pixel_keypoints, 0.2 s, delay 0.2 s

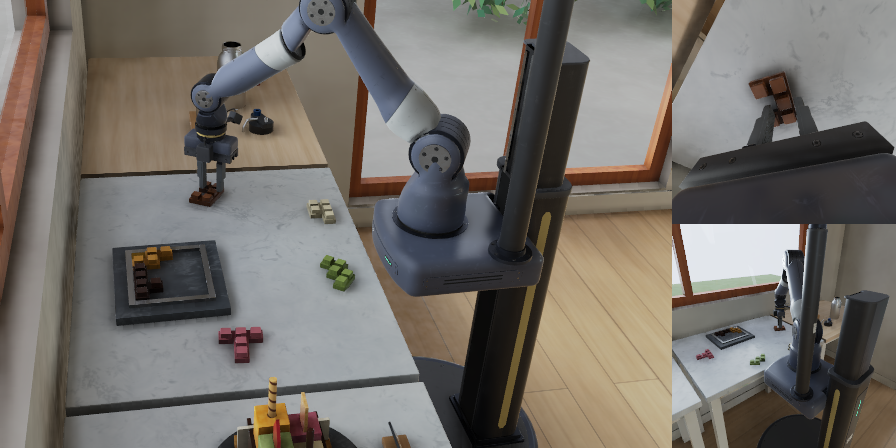R -283 -91 2006, -7 85 52, 95 21 -21, 31. Base. Camera 1836, 6 -85 -52

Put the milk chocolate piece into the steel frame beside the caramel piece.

R375376504365443503386449503 B500500500
